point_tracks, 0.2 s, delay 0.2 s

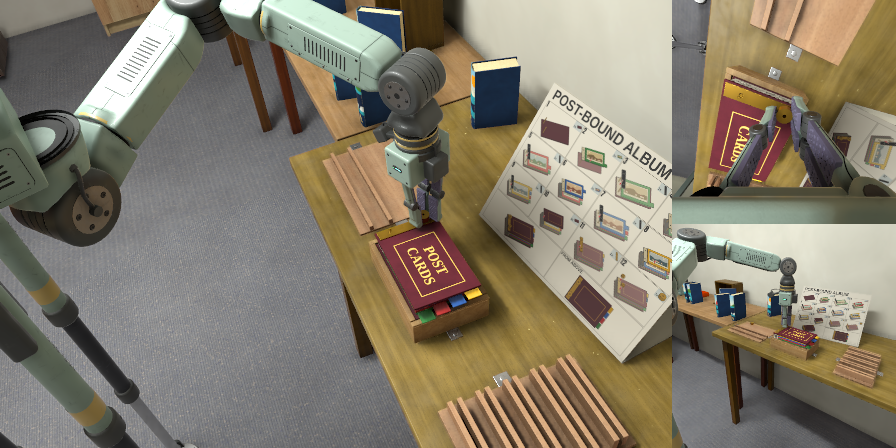R 139 -20 1004, 15 69 71, 75 -55 37, 18. Camera 817, -15 -69 -71
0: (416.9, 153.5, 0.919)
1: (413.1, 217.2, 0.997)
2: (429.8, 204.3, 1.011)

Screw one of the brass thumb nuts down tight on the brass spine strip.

0: (416.9, 153.9, 0.919)
1: (415.4, 212.4, 1.004)
2: (427.5, 209.4, 1.005)
